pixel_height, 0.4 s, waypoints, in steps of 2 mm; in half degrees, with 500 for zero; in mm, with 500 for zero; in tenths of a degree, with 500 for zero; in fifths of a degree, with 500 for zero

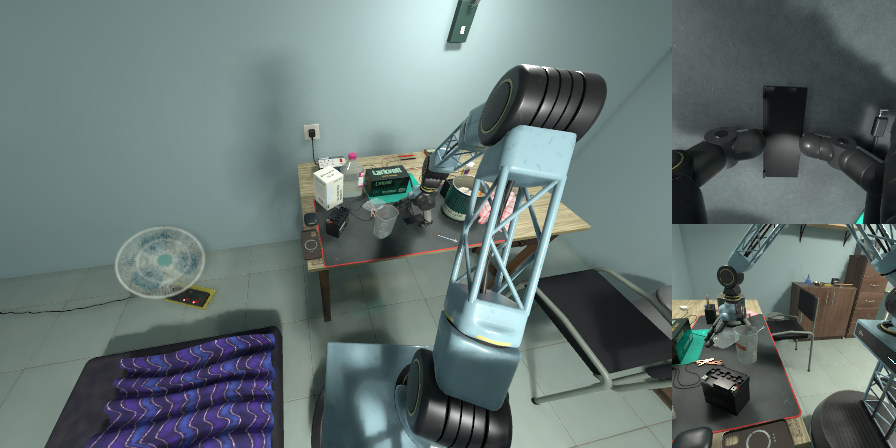R 357 743 702, -2 100 4, -38 -4 92, 29, tips 0 -28 158, 30 112 168, 0 24 160, -30 112 167. Base. Head 2 48. Camera 1498, 0 74 67, 100 0 0

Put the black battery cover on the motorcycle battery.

R413217378499500499485t500504499i500500500m500496498r500495503 B500500500 E500500
